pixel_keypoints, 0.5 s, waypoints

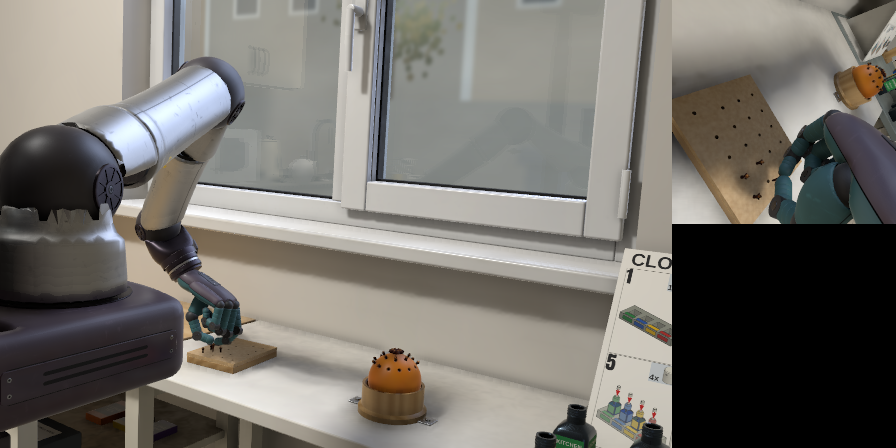R -213 215 1264, -7 100 -4, 99 7 -13, 0, tips 18 38 106, 19 53 108, 6 44 65, -10 40 59, -21 40 53. Base. Camera 410, 5 -99 -12

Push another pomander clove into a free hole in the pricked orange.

R412558426403661452414663449t500503498i500498499m500501501r499502500l500501499 B500500500
